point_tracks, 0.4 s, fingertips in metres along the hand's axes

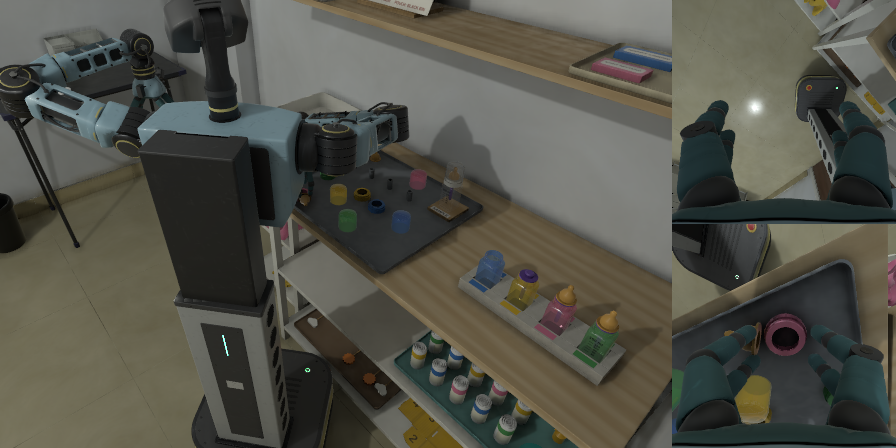R -113 -123 1510, 0 78 62, -31 -59 75, 56, tips 19 -36 131, 19 36 131, -19 36 131, -19 -36 130. L -527 -304 1348, 0 78 62, 99 11 -13, 112, tips 19 66 131, 19 -66 131, -19 -66 131, -19 66 131. Base. Camera 893, 0 -78 -62
0: (299.0, 154.0, 1.435)
1: (303.8, 192.1, 1.482)
2: (298.0, 179.9, 1.538)
3 thumb: (0.019, -0.036, 0.131)
4 index: (0.019, 0.036, 0.131)
5 middle: (-0.019, 0.036, 0.131)
6 ring: (-0.019, -0.036, 0.130)
10: (145.7, 80.0, 1.273)
11: (177.2, 121.5, 1.339)
12: (135.5, 118.1, 1.357)
13 thumb: (0.019, 0.066, 0.131)
14 index: (0.019, -0.066, 0.131)
15 middle: (-0.019, -0.066, 0.131)
16 ring: (-0.019, 0.066, 0.131)
base: (0.000, 0.000, 0.000)

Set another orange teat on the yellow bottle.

0: (299.4, 161.1, 1.453)
1: (303.6, 197.4, 1.504)
2: (298.8, 187.1, 1.551)
3 thumb: (0.018, -0.036, 0.131)
4 index: (0.019, 0.033, 0.131)
5 middle: (-0.019, 0.034, 0.131)
6 ring: (-0.019, -0.033, 0.131)
10: (145.9, 80.1, 1.275)
11: (177.3, 121.6, 1.340)
12: (135.7, 118.2, 1.358)
